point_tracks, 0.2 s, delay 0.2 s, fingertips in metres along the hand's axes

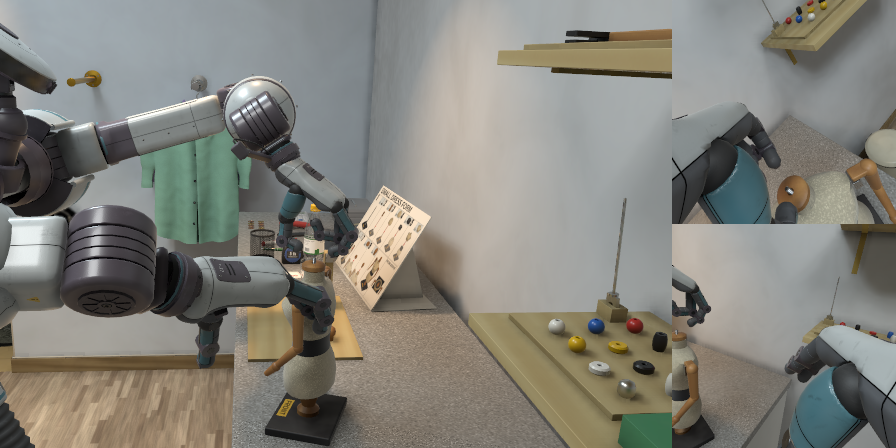R -93 137 784, 8 69 72, 92 -33 22, 119, tips 21 -14 152, 30 130 154, 6 130 155. L -36 54 1110, -6 96 26, -97 -11 20, 26, tips 24 -26 133, 25 -91 135, 9 -54 92. Base. Camera 660, 5 -97 -25
0: (242.0, 271.9, 0.698)
1: (206.1, 354.5, 0.769)
2: (311.7, 313.4, 0.799)
3 thumb: (0.021, -0.014, 0.152)
4 index: (0.030, 0.130, 0.154)
5 middle: (0.006, 0.130, 0.155)
10: (317.7, 186.8, 1.079)
11: (301.7, 252.0, 1.115)
12: (327.2, 255.2, 1.105)
13 thumb: (0.024, -0.026, 0.133)
14 index: (0.025, -0.091, 0.135)
15 middle: (0.009, -0.054, 0.092)
base: (0.000, 0.000, 0.000)

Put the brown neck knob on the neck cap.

0: (241.7, 271.8, 0.698)
1: (205.9, 354.4, 0.769)
2: (311.5, 313.3, 0.799)
10: (318.3, 172.0, 1.073)
11: (302.1, 238.0, 1.109)
12: (328.0, 241.0, 1.099)
